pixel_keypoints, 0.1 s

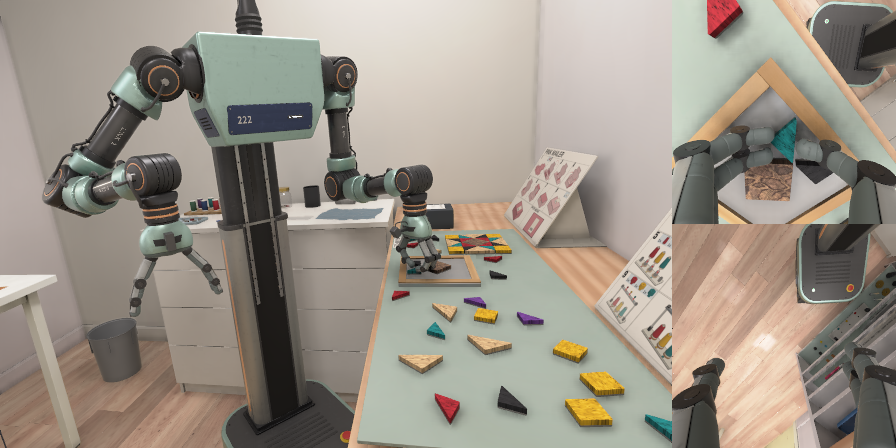R -303 138 726, 8 97 23, 83 -20 53, 126, tips 0 -75 146, 12 74 147, -12 74 147. L 211 118 988, 9 97 23, -55 -15 82, 21, tips 0 20 130, 12 -17 131, -12 -18 131. Base. Camera 390, -8 -97 -24

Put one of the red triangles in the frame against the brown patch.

Ri500500500m500500500 L578495498575560495584564502t500499500i500500500m500500500 B500500500
